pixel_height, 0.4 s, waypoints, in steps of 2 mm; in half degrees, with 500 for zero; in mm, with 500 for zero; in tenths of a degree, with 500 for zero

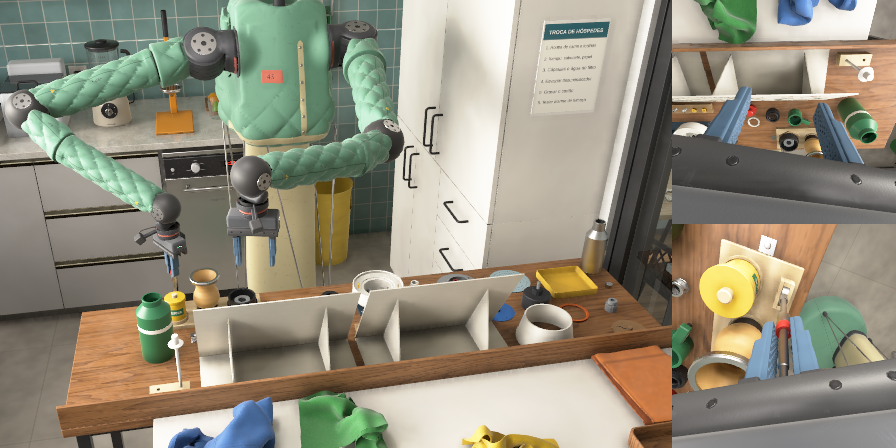R -475 1140 1791, 0 100 0, -68 0 73, 15. L -176 848 1381, 0 100 0, -100 0 4, 64. Base. Camera 2081, 0 48 88, 100 -1 0

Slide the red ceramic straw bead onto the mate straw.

R172269471500500500515 L255259616 B500500500
